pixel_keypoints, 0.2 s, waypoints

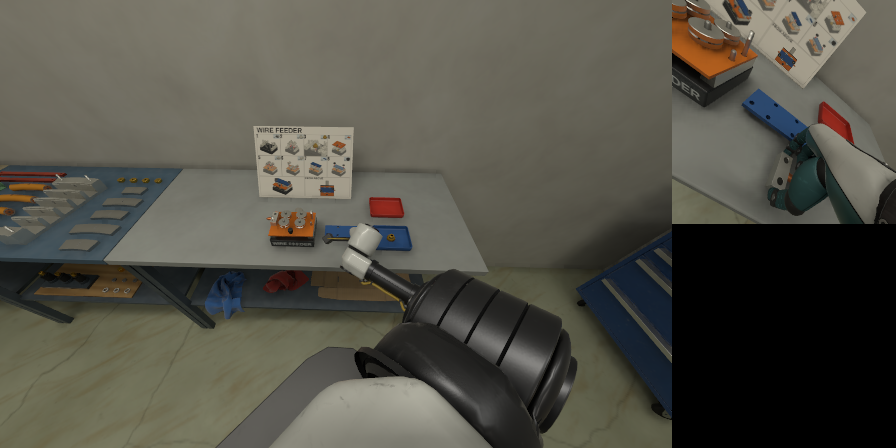R 67 95 808, 0 68 74, 4 -74 68, 30, tips 14 15 124, 14 76 125, 6 45 63, -10 43 56, -22 42 51. Base. Head -43 47. Camera 675, 0 -68 -73

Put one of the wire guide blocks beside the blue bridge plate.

R520505501517543507517531495t500516498i502484497m500500500r500500500l500500500 B500500500
